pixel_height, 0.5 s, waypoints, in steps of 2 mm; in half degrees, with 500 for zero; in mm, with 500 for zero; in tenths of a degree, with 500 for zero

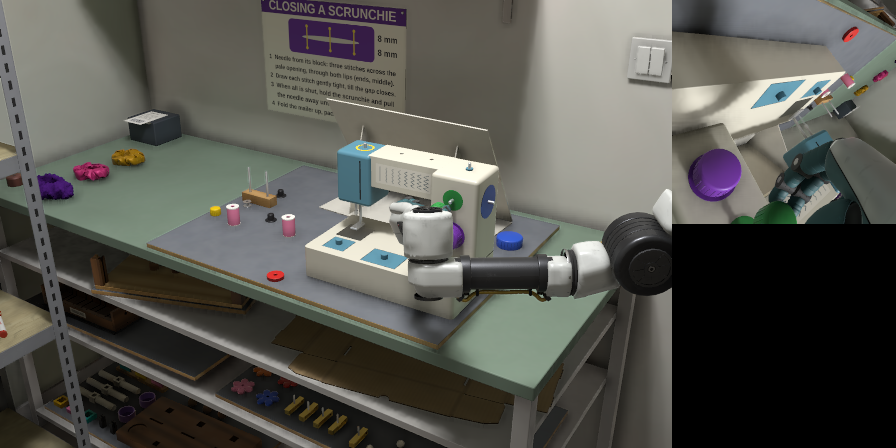R 162 558 1233, 55 -1 83, -72 50 48, 23, tips 15 28 124, 24 67 125, 6 66 125, -10 43 56, -22 41 51. Base. Camera 1570, -1 42 91, 100 2 0

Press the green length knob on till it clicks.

R445205507499500501485t502526490i497486495m501488495r499499500l500500500 B500500500
